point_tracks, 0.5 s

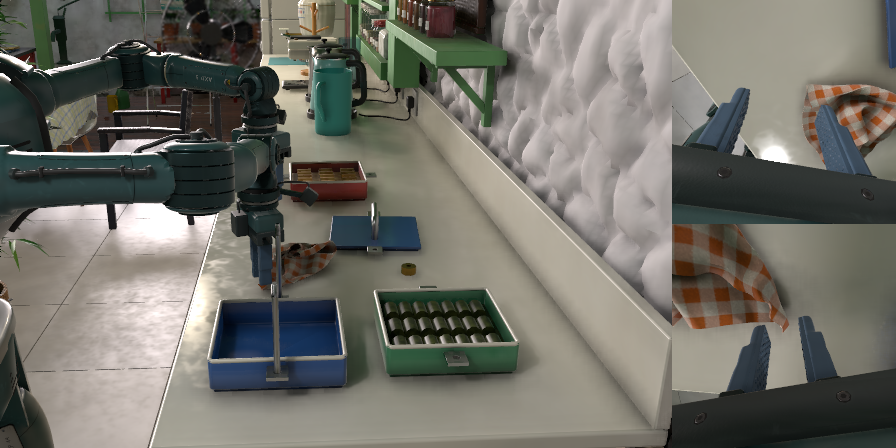R -125 84 1239, 0 94 34, 40 31 -86, 27. L -142 -63 1430, 1 94 34, 82 19 -54, 60. Base. Camera 534, 0 -94 -34
0: (258.1, 205.2, 1.199)
1: (256.5, 267.5, 1.260)
2: (265.3, 277.7, 1.219)
10: (259.5, 130.1, 1.389)
11: (277.9, 194.0, 1.409)
12: (246.6, 187.2, 1.452)
base: (0.000, 0.000, 0.000)

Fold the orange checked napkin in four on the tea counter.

0: (261.8, 218.0, 1.209)
1: (262.5, 282.2, 1.258)
2: (266.3, 286.7, 1.241)
10: (248.8, 121.3, 1.377)
11: (257.0, 188.3, 1.383)
12: (246.3, 177.2, 1.453)
